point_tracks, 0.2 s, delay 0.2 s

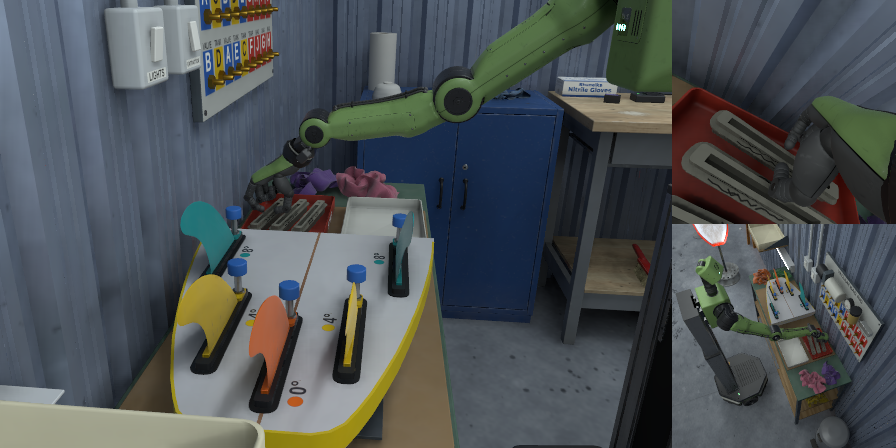R -145 -22 1301, -1 92 39, -96 -11 24, 11, tips 18 28 107, 17 65 108, 6 44 63, -10 42 56. Base. Camera 485, 1 -93 -36
0: (266.8, 160.1, 1.253)
1: (275.5, 213.5, 1.297)
2: (262.1, 212.0, 1.304)
3: (0.018, 0.028, 0.107)
4: (0.017, 0.065, 0.108)
5: (0.006, 0.044, 0.063)
6: (-0.010, 0.042, 0.056)
base: (0.000, 0.000, 0.000)

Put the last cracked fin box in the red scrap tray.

0: (266.5, 157.8, 1.252)
1: (276.5, 211.4, 1.295)
2: (261.5, 209.9, 1.304)
3: (0.017, 0.024, 0.106)
4: (0.017, 0.068, 0.108)
5: (0.006, 0.044, 0.065)
6: (-0.010, 0.042, 0.057)
